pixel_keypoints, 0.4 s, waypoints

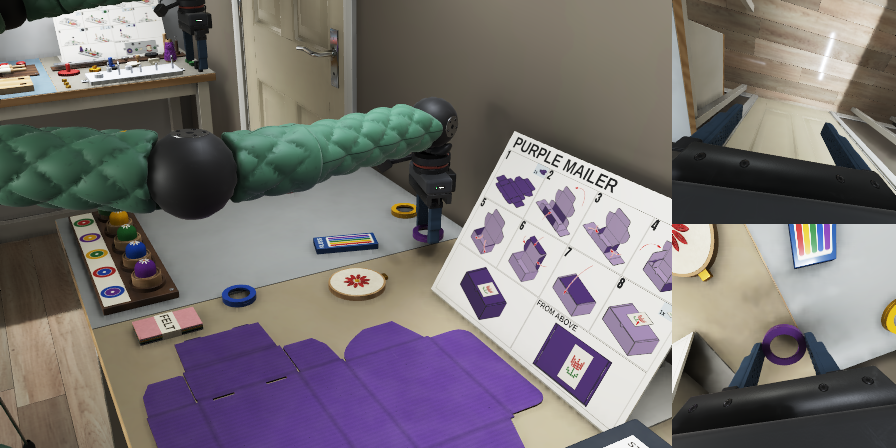R 172 9 1366, 1 90 43, -20 -42 89, 57. L -357 -420 1862, 1 90 43, -44 -38 81, 110. Base. Camera 647, -1 -90 -43

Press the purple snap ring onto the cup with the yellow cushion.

R551376491555477494545457488 L356182500354247500368262500 B500500500
